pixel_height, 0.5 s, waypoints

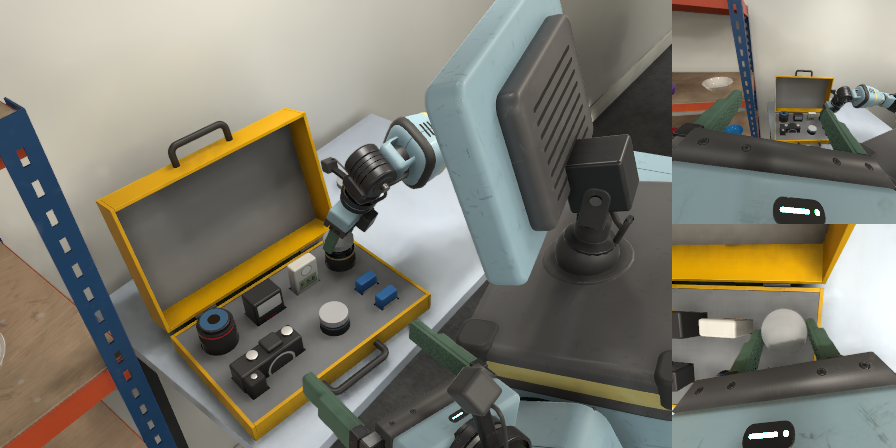R -67 856 969, -34 91 23, 57 0 82, 59. L -9 473 365, -60 9 80, 80 17 58, 110. Base. Camera 961, -6 65 76, 100 8 0

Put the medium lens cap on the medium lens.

R339240092500500500490 L370360488 B500500500
